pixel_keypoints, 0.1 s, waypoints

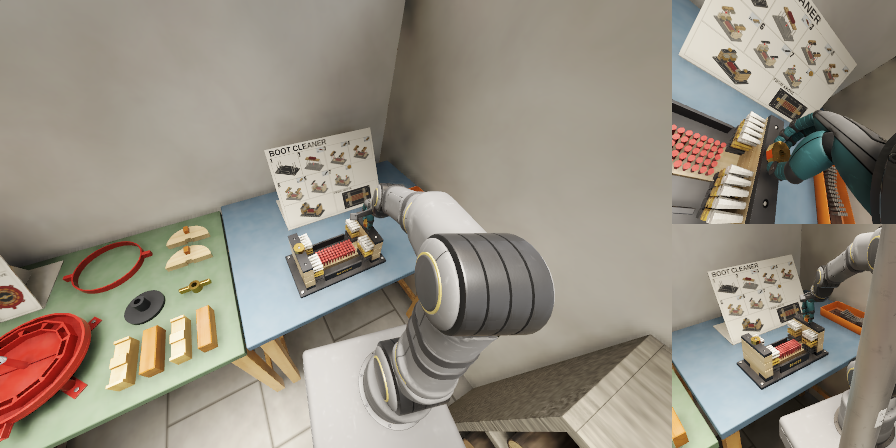R 101 -5 708, -1 69 73, -6 -73 69, 23, tips 12 22 104, 21 57 105, 6 58 106. Base. Camera 658, 0 -68 -74

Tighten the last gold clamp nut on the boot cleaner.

R535452499529501509533492492t502516495i498490497m500489495 B500500500
